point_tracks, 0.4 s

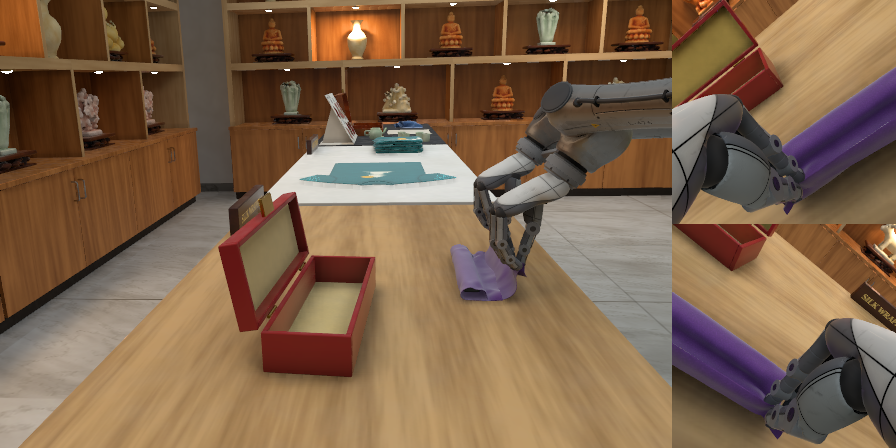R 315 5 1134, 2 97 25, -99 -1 11, 0, tips 17 40 135, 26 53 135, 7 52 136, -11 51 131. L 293 56 941, 3 97 25, 99 0 -12, 0, tips 17 -42 136, 27 -54 136, 6 -53 136, -11 -51 132. Base. Camera 1165, -3 -97 -25
0: (497.2, 165.6, 1.104)
1: (499.5, 225.8, 1.133)
2: (489.1, 225.7, 1.135)
3: (0.017, 0.040, 0.135)
4: (0.026, 0.053, 0.135)
5: (0.007, 0.052, 0.136)
6: (-0.011, 0.051, 0.131)
10: (517.4, 185.3, 0.911)
11: (520.0, 257.3, 0.939)
12: (507.5, 257.2, 0.942)
13: (0.017, -0.042, 0.136)
14: (0.027, -0.054, 0.136)
15: (0.006, -0.053, 0.136)
16: (-0.011, -0.051, 0.132)
base: (0.000, 0.000, 0.000)

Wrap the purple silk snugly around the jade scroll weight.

0: (469.8, 158.5, 1.106)
1: (472.6, 218.8, 1.136)
2: (462.4, 218.7, 1.138)
3: (0.018, 0.058, 0.129)
4: (0.023, 0.043, 0.132)
5: (0.006, 0.047, 0.133)
10: (484.3, 177.1, 0.913)
11: (487.9, 249.2, 0.942)
12: (475.4, 249.1, 0.944)
13: (0.020, -0.063, 0.129)
14: (0.023, -0.043, 0.132)
15: (0.006, -0.048, 0.133)
